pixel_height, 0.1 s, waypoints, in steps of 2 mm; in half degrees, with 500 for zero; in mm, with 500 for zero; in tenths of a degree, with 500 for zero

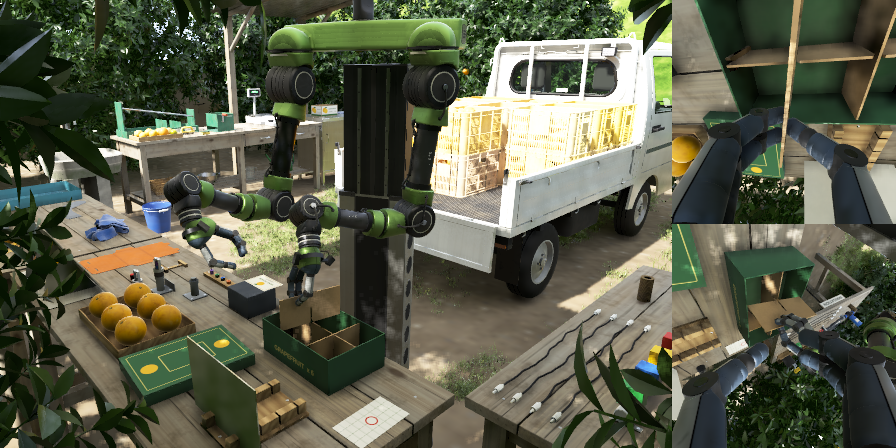R -270 495 1269, 78 63 -2, 44 -51 74, 30, tips 0 -24 146, 12 23 147, -12 23 147. L -107 602 1235, -26 96 -4, 50 10 -86, 0, tips 0 9 144, 12 -5 146, -12 -5 146. Base. Camera 1590, 0 30 95, 100 1 0

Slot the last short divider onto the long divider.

R235257548500500500501t500499499i500500500m500501500 L298302489500488500501t500482491i500517491m500514493 B500500500
